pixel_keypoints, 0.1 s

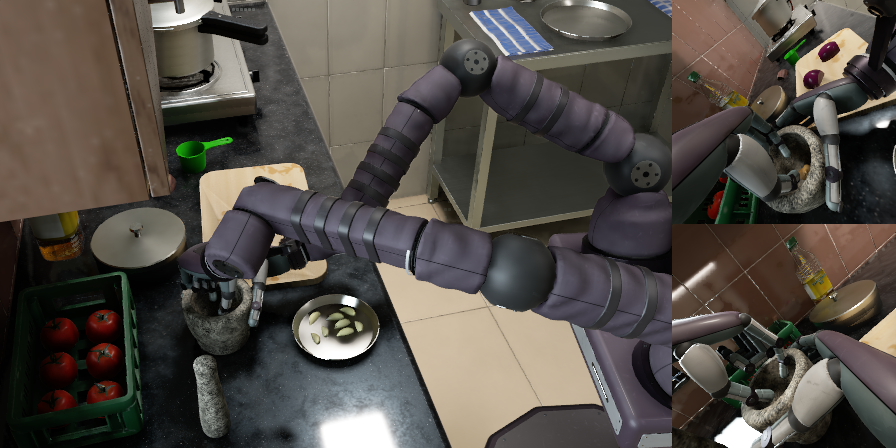R -195 138 1213, -45 75 -48, -88 -30 37, 114, tips 15 -27 136, 21 105 140, 4 104 141, -12 103 136, -27 102 121. L -195 129 1205, -9 75 66, 53 59 -61, 10, tips 15 -23 139, 15 -61 140, 7 -36 68, -9 -35 60, -23 -34 53. Camera 958, -1 -77 -64

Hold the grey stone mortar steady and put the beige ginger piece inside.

R419540500413641502353603498t497503501i500496501m500497500r500498500l500501500 L379519483389615478374584490t501520500i500489500m500501507r500502506l500502506
